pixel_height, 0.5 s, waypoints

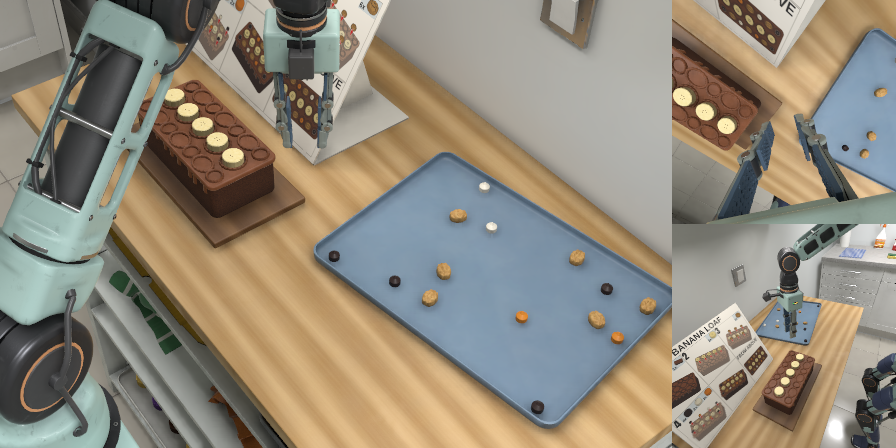R -42 918 1056, 0 100 0, 100 0 -1, 35. Base. Camera 1066, 0 72 69, 100 0 0

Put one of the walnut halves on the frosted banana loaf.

R434170094500484500500 B500500500
